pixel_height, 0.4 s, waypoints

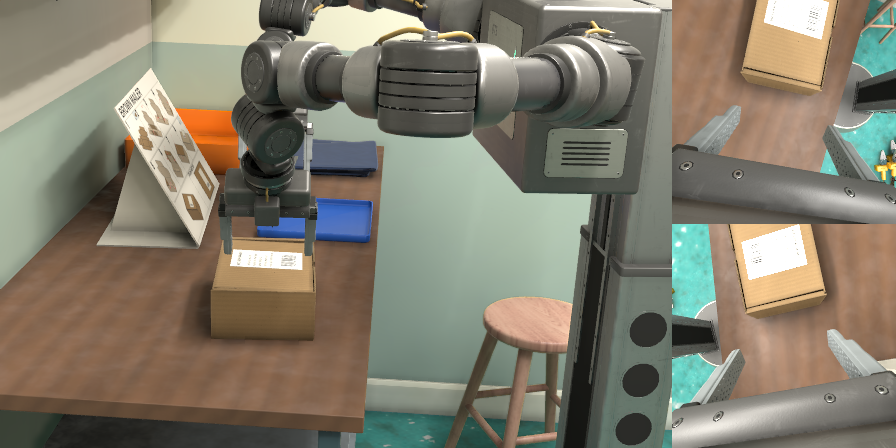R -90 472 1701, 2 91 -42, -100 0 -4, 100. L -76 471 1310, -1 90 43, 100 0 3, 100. Base. Camera 653, 1 32 95, 100 -4 0

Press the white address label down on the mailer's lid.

R274169180500500500500 L267243181500500500500 B500500500
